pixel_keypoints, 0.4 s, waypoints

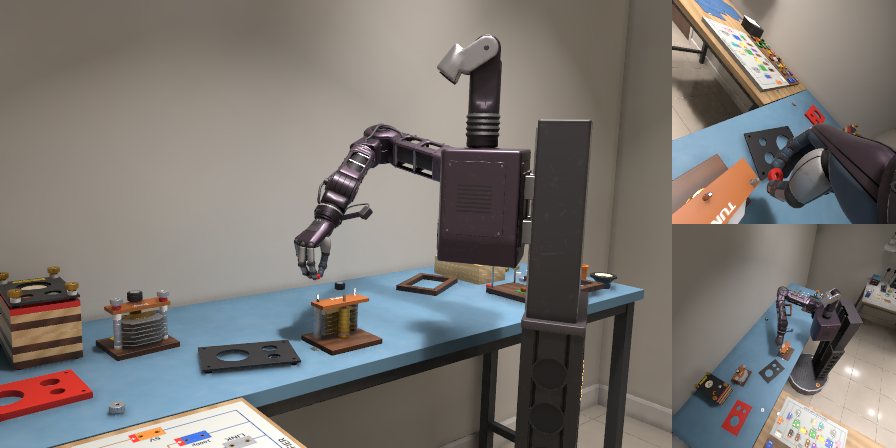R -45 106 1310, -2 99 15, -66 10 -74, 11, tips 13 24 104, 21 48 105, 5 47 105, -8 33 51, -16 31 47. Base. Camera 455, 1 -99 -15

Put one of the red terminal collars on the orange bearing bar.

R481500502484581499477584505t501510497i499495498m501495498r500500500l501500500 B500500500
